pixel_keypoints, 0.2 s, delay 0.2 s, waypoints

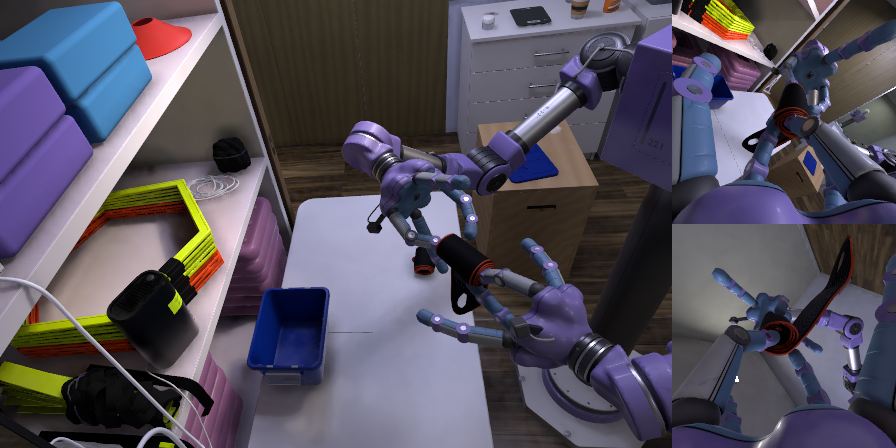R 211 25 777, 55 68 -49, 83 -52 22, 25, tips 0 -22 179, 146 0 158, 0 22 179, -145 0 159. L 236 92 734, -51 -43 75, -22 -78 -59, 2, tips 0 8 182, 115 0 177, 5 -14 184, -116 0 177. Camera 1140, -15 -71 -69

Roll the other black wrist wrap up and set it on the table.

R575458507611529503625518511t500506500i500500500m500494500r499500499 L704646500642577502642588498t500487493i500500500m495521489
